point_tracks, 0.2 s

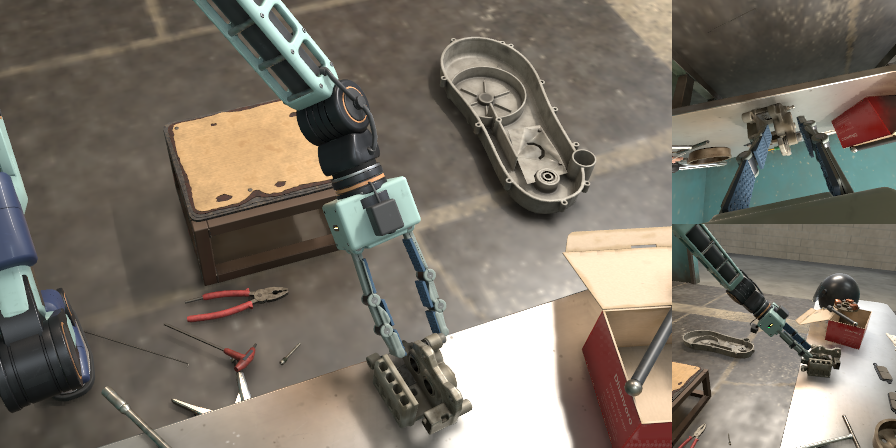R 96 129 960, 35 93 9, 88 -37 29, 48. Camera 1271, 2 -62 -78
0: (379.3, 237.4, 0.949)
1: (389.5, 339.8, 0.950)
2: (437.0, 317.3, 0.970)

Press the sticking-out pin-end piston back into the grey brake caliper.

0: (368.5, 201.1, 0.942)
1: (378.7, 304.4, 0.943)
2: (426.7, 282.6, 0.963)
